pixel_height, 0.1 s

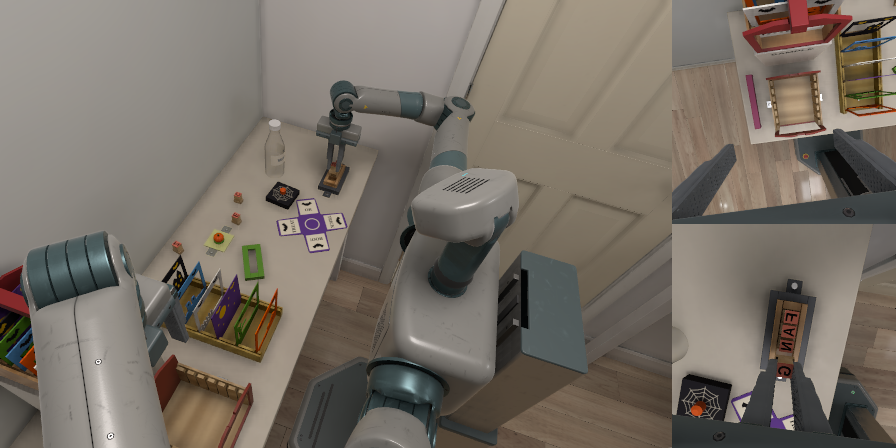R 96 895 1001, 0 100 0, 95 0 -30, 18. L -186 584 191, 0 100 0, 29 0 96, 128. Base. Camera 989, 9 76 64, 99 -11 0

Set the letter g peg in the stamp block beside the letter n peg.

R333166091500500500482 L151379405500500500500 B500500500
